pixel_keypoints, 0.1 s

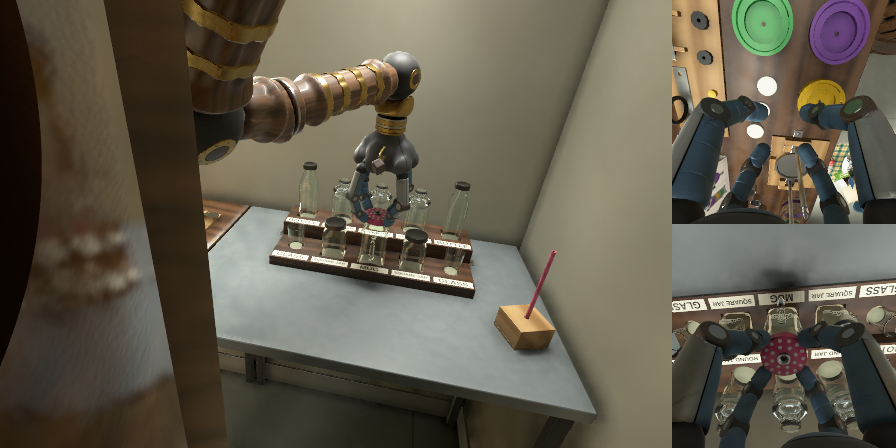R 93 -27 815, -7 87 50, -49 -46 74, 53, tips 0 -36 179, 36 -1 178, 0 36 179, -36 0 179. L -519 -77 763, -7 88 46, 65 40 -65, 59, tips 0 39 179, 40 0 179, 0 -39 179, -39 0 179. Base. Camera 493, 7 -88 -47

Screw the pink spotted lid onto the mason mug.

R548403505549489507534473495t500507497i493501498m500490497r509500496 Lt500500500i500500500m500500500r500500500 B500500500
